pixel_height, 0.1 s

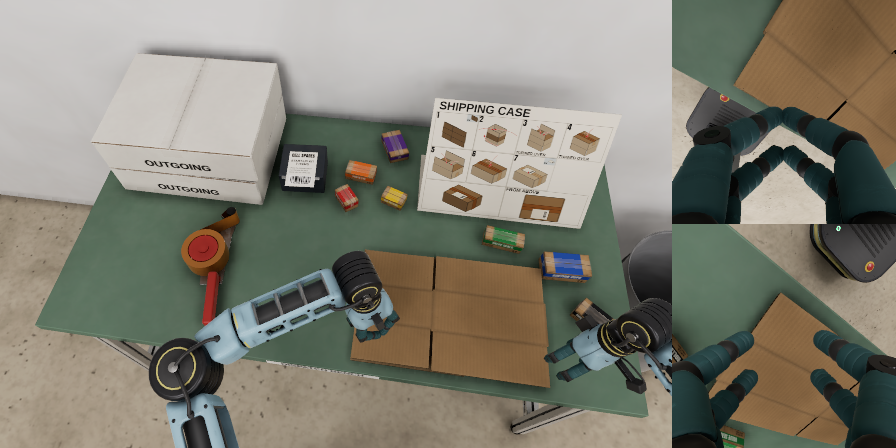R 432 929 231, -17 99 1, -86 -14 -48, 46, tips 19 -31 131, 19 31 131, -19 31 131, -19 -31 131. L 57 914 298, 18 98 -4, 87 -14 47, 0, tips 19 5 131, 19 -8 131, -19 -7 130, -19 6 130. Base. Camera 1062, -2 86 51, 100 2 0

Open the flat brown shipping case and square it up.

R564340115511460508499t500500500i500500501m500500501r500500501 L366309124489461490500t500498499i500505498m500503499r500497499 B500500500
